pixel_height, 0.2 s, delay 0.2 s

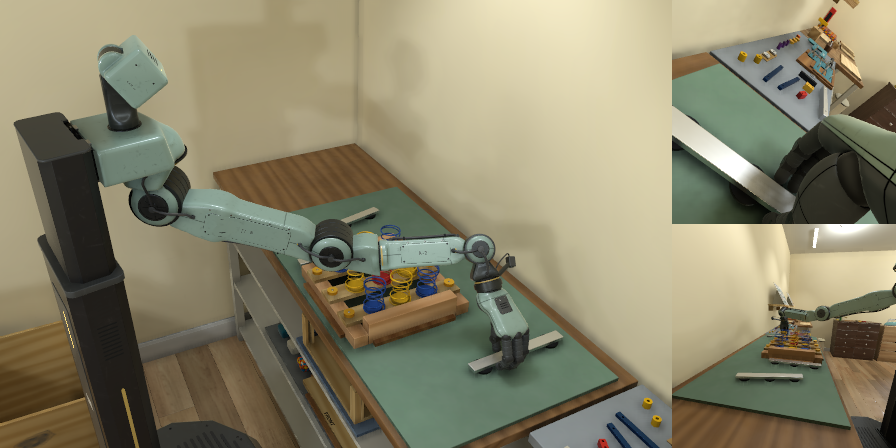R 395 1077 1157, -2 100 -1, 44 0 -90, 35, tips 20 29 149, 27 82 150, 5 83 150, -16 83 146. Camera 1112, 0 52 85, 100 1 0

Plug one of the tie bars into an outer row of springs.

R503353032500500500476t500507500i500493500m500492500r500491500
